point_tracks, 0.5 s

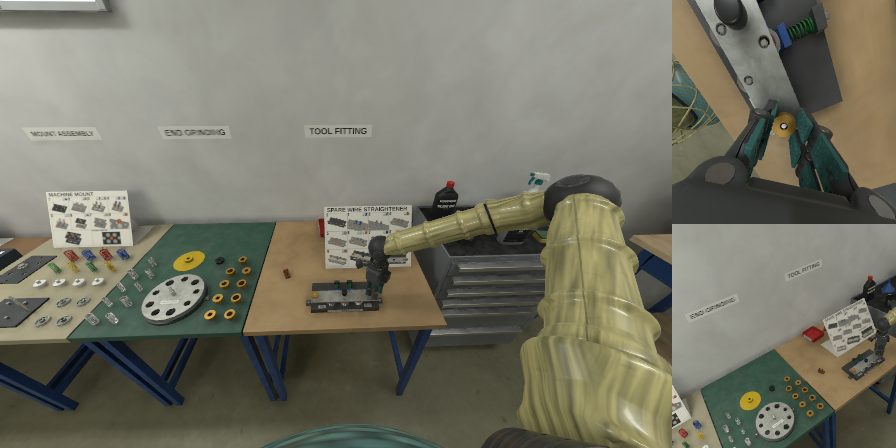R 155 269 906, 0 81 59, 62 -46 63, 27. Base. Head -17 36. Camera 1698, 0 -81 -58
0: (376.4, 269.1, 0.836)
1: (370.2, 293.3, 0.891)
2: (376.2, 285.8, 0.921)
base: (0.000, 0.000, 0.000)
head: (-0.299, 0.621)

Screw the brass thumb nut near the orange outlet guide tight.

0: (376.6, 269.3, 0.836)
1: (368.2, 289.2, 0.908)
2: (378.7, 290.2, 0.904)
head: (-0.296, 0.621)
